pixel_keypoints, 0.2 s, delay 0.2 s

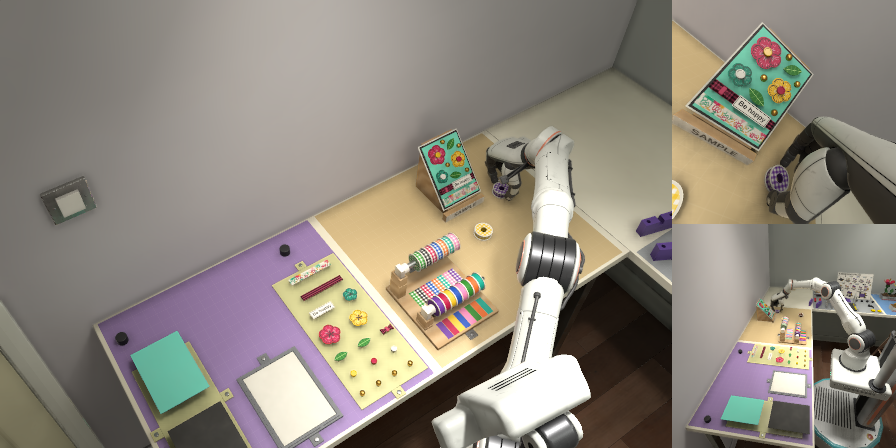R 449 -103 1805, 13 59 80, -43 -69 58, 26, tips 21 33 177, 22 99 179, 9 61 105, -14 57 94, -30 56 84. Base. Camera 2147, 0 -64 -77

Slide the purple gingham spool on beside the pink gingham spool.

R667398501666448504661437498t501510498i501489498m500500496r500500496l501500496 B500500500
